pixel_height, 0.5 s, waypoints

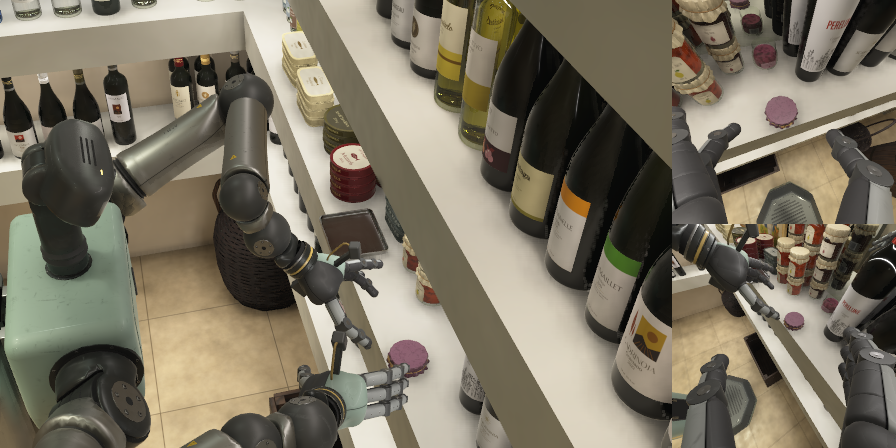R 40 952 758, 27 57 78, 96 -12 -24, 126, tips 0 -75 145, 23 74 147, 0 74 147, -23 74 147. L 71 1032 962, 72 69 -10, -14 0 -99, 99, tips 0 59 145, 23 -102 129, 0 -58 147, -23 -102 129. Camera 1148, 1 65 76, 100 -2 0

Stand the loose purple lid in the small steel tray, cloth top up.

R351376197500500500500 L369323103506495499501t500500500i500501500m500500500r500501500
